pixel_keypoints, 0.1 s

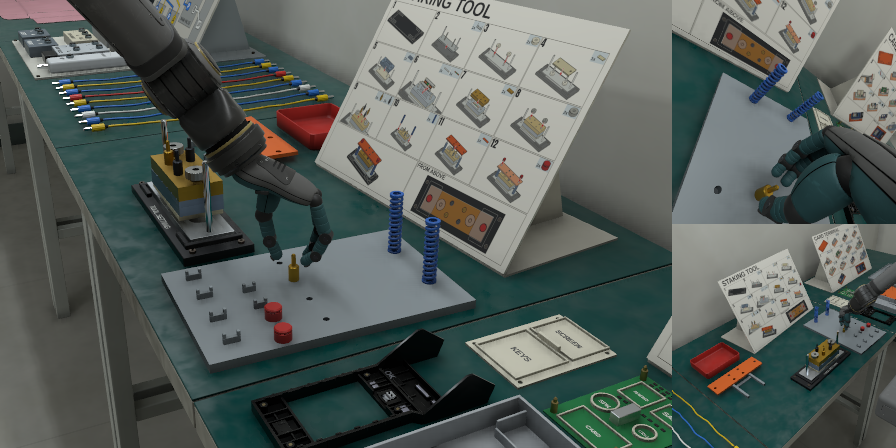R -48 29 858, -1 91 42, 99 7 -12, 21, tips 12 23 105, 18 56 105, 3 56 105. Base. Camera 434, 1 -91 -42

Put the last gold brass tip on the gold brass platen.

R454403508439556507472559508t500499500i500500500m500500500 B500500500
